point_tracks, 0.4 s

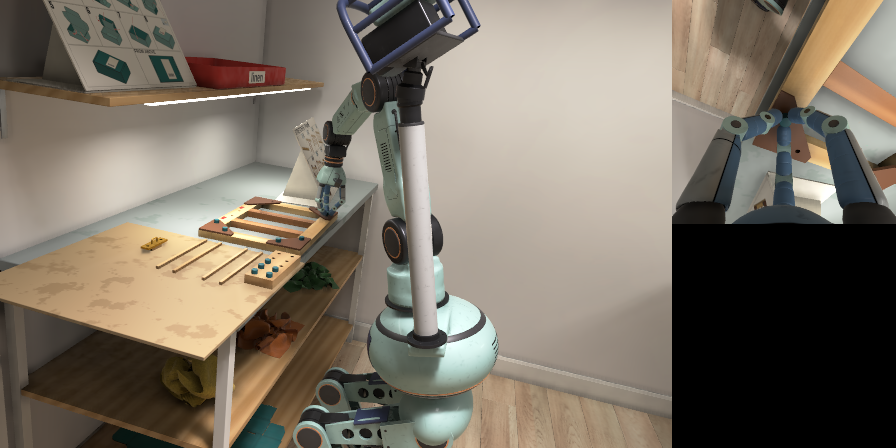R -26 -43 1728, -12 95 30, -95 -19 24, 11, tips 0 -11 147, 12 7 147, -13 8 147. Base. Camera 534, 12 -95 -31
0: (331.2, 173.5, 1.692)
1: (331.5, 210.5, 1.724)
2: (322.4, 208.7, 1.732)
3: (0.000, -0.011, 0.147)
4: (0.012, 0.007, 0.147)
5: (-0.013, 0.008, 0.147)
base: (0.000, 0.000, 0.000)

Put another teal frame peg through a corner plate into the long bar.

0: (331.2, 175.1, 1.693)
1: (329.9, 211.7, 1.727)
2: (324.0, 210.6, 1.731)
3: (0.000, -0.008, 0.146)
4: (0.009, 0.004, 0.145)
5: (-0.009, 0.005, 0.145)
